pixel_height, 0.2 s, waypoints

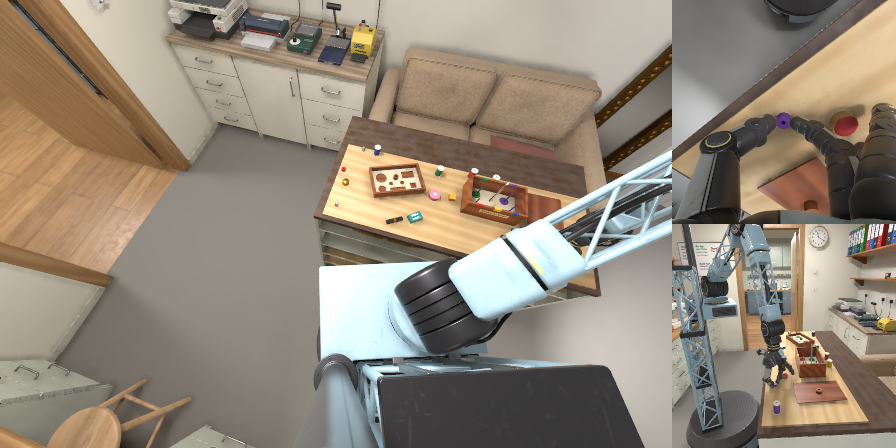R 744 917 297, 0 100 0, -55 1 83, 17, tips 0 -22 176, 30 116 164, 0 18 178, -30 113 166. Camera 951, 0 90 43, 100 0 0

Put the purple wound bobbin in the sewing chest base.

R531256032501500500486t500504499i500499501m500496499r500497502
